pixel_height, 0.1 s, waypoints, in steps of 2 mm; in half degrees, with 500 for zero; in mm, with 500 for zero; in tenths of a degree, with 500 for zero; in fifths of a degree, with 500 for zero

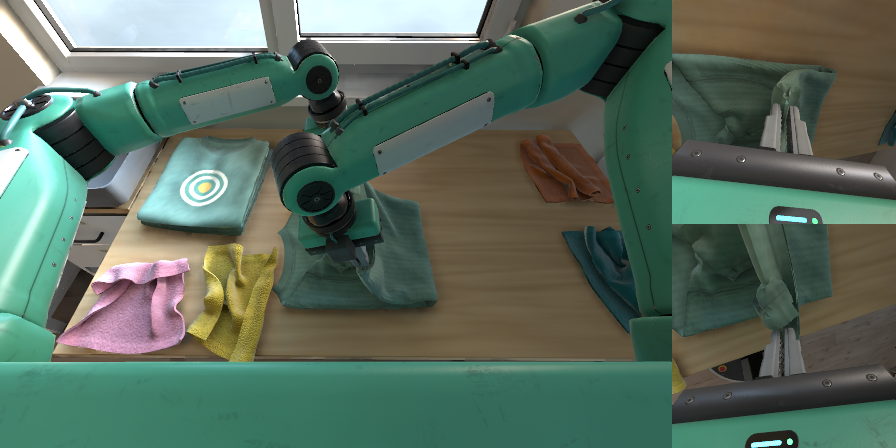R 39 421 229, 35 94 0, 94 -35 0, 3. L 32 421 457, 33 94 0, 94 -33 -4, 8. Base. Head 0 54. Camera 1356, 0 81 58, 100 0 0

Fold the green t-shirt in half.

R348262460500500496497 L343167461500500495498 B500501500
